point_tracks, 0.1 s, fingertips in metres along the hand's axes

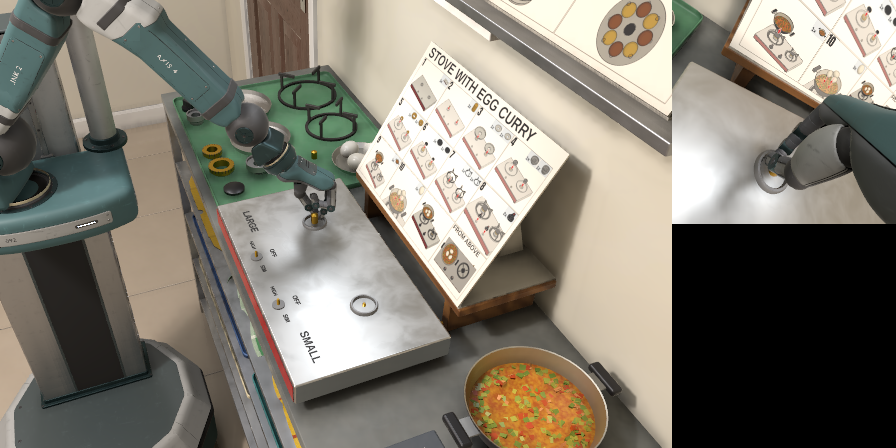R -39 -20 1295, 1 77 63, 100 1 -2, 0, tips 22 45 121, 16 55 125, 6 45 70. Base. Camera 887, 0 -77 -63
0: (313.3, 161.3, 1.219)
1: (309.8, 212.8, 1.296)
2: (320.1, 212.9, 1.295)
3 thumb: (0.022, 0.045, 0.121)
4 index: (0.016, 0.055, 0.125)
5 middle: (0.006, 0.045, 0.070)
base: (0.000, 0.000, 0.000)

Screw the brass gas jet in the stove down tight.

0: (312.2, 162.0, 1.218)
1: (306.9, 213.4, 1.294)
2: (320.7, 213.6, 1.294)
3 thumb: (0.016, 0.032, 0.123)
4 index: (0.016, 0.061, 0.125)
5 middle: (0.006, 0.045, 0.069)
